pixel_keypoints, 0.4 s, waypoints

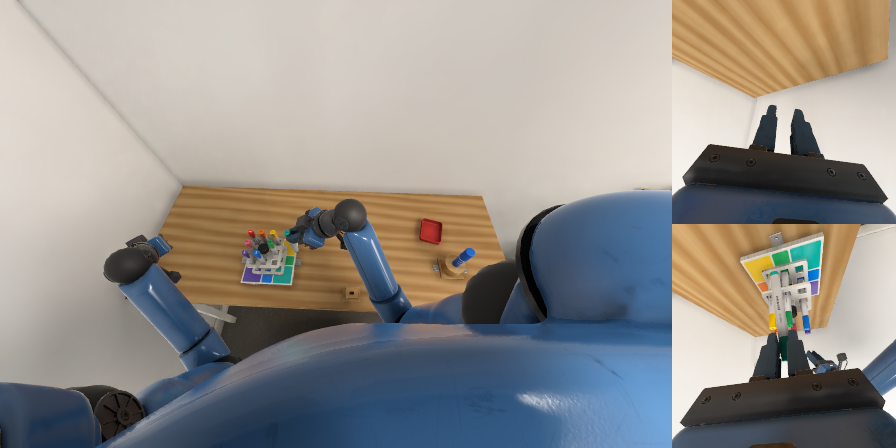R -123 34 647, -69 24 69, -15 88 -45, 15. L -534 65 667, -46 -10 89, -76 56 -33, 23. Base. Camera 792, 0 -52 -86

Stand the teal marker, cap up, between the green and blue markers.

R455511477431524468429533475 L309544500314537500328525500 B500500500
